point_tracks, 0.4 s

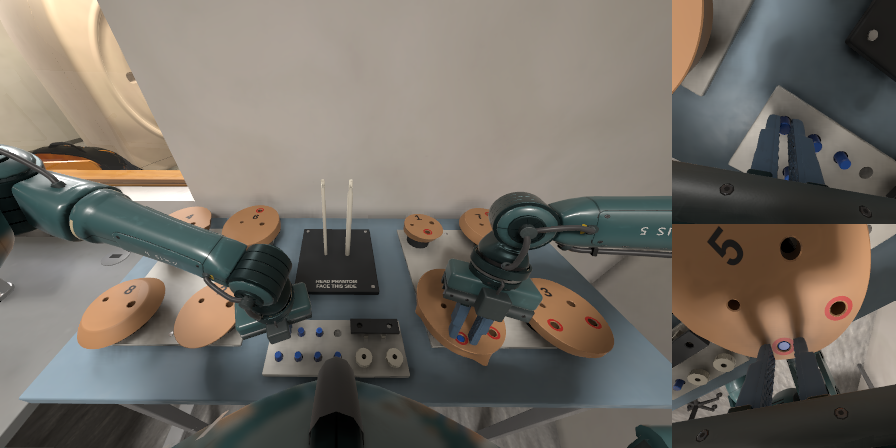R 215 181 376, -9 89 44, 94 23 -27, 20. L -104 204 434, -5 68 73, 94 -21 26, 10. Base. Head 0 40. Camera 458, 0 -76 -64
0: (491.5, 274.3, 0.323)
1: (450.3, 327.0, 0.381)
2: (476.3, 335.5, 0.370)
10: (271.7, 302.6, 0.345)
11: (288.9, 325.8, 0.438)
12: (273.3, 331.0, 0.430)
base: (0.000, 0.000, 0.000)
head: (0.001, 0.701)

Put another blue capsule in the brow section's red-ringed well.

0: (474.5, 261.9, 0.304)
1: (433.7, 319.4, 0.362)
2: (460.6, 328.1, 0.351)
10: (262.2, 267.9, 0.318)
11: (280.0, 301.1, 0.409)
12: (268.6, 304.5, 0.404)
